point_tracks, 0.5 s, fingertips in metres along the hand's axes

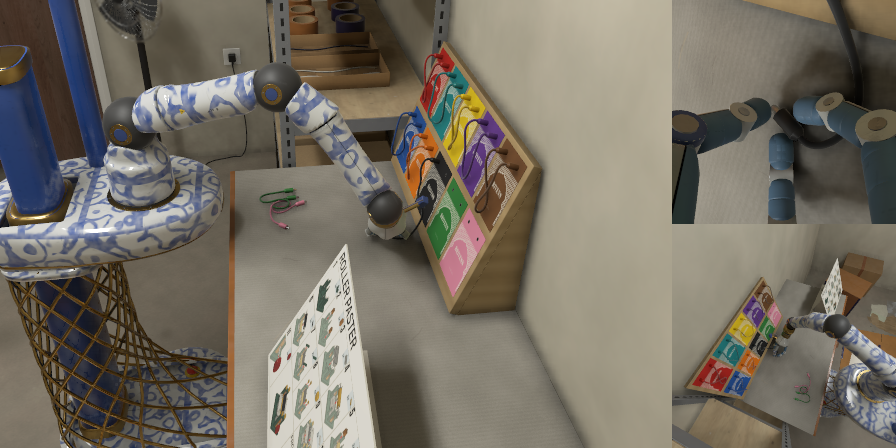R 128 6 1645, 11 16 98, -9 98 -15, 20, tips 0 -19 146, 16 7 146, -16 7 145. Base. Camera 963, -1 -82 -57
0: (385.9, 217.1, 1.527)
1: (388.3, 217.5, 1.648)
2: (387.0, 233.5, 1.642)
3 thumb: (0.000, -0.019, 0.146)
4 index: (0.016, 0.007, 0.146)
5 middle: (-0.016, 0.007, 0.145)
base: (0.000, 0.000, 0.000)

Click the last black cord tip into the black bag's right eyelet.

0: (385.9, 217.7, 1.530)
1: (387.9, 222.1, 1.649)
2: (387.2, 230.1, 1.646)
3 thumb: (0.000, -0.014, 0.146)
4 index: (0.004, 0.006, 0.144)
5 middle: (-0.004, 0.006, 0.144)
